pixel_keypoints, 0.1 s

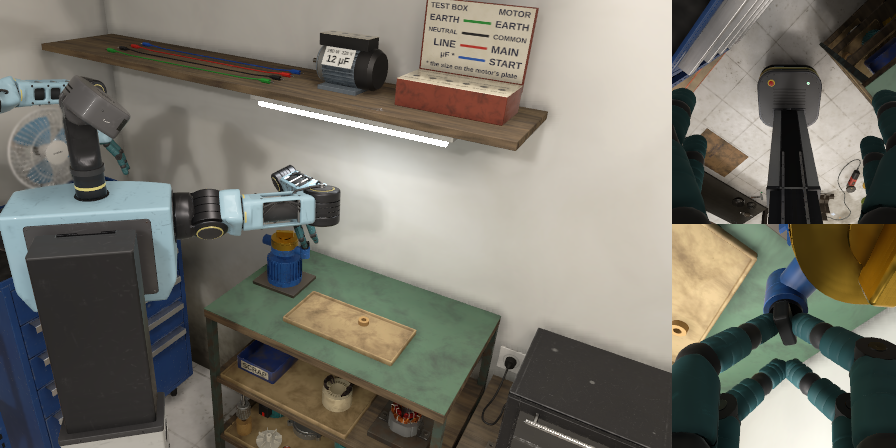R -82 52 1764, 30 83 47, -12 -46 88, 5, tips 18 -10 131, 19 12 131, -19 7 130, -19 -4 131. L -659 -154 1587, -4 89 46, 97 -7 23, 112, tips 19 66 131, 19 -66 131, -19 -66 131, -19 66 131. Base. Camera 1038, 4 -89 -46

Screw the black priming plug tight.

R460474504472526500474522496t500516492i500478489m500480488r500521487 L260355500 B500500500
